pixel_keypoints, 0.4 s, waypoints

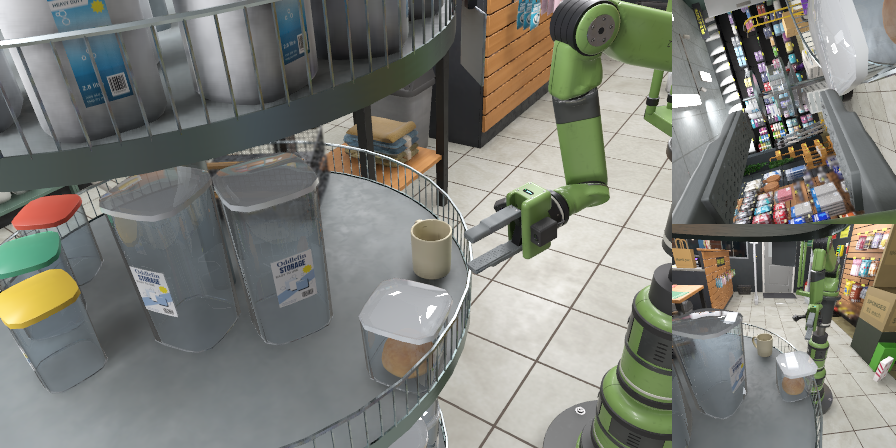R 205 44 853, -87 43 -26, 22 78 58, 51. Camera 716, -10 -83 -54

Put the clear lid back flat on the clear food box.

R697485498633502492638569505
